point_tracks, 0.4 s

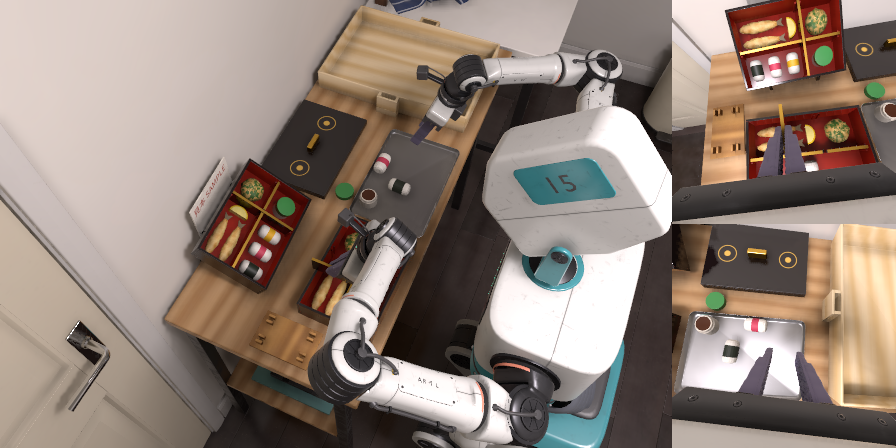R 211 -228 1529, -27 35 90, 47 -76 44, 41. L -3 97 1329, -42 27 86, 43 -78 46, 5. Camera 1294, -3 -52 -85
0: (440.5, 106.0, 1.422)
1: (414.7, 139.8, 1.516)
2: (424.9, 122.7, 1.543)
10: (358.9, 255.1, 1.225)
11: (335.9, 263.2, 1.334)
12: (331.0, 272.5, 1.323)

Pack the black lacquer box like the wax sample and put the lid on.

0: (440.6, 106.1, 1.422)
1: (414.8, 139.8, 1.516)
2: (424.9, 122.8, 1.543)
10: (377.4, 229.7, 1.258)
11: (353.5, 240.1, 1.367)
12: (349.6, 247.3, 1.358)
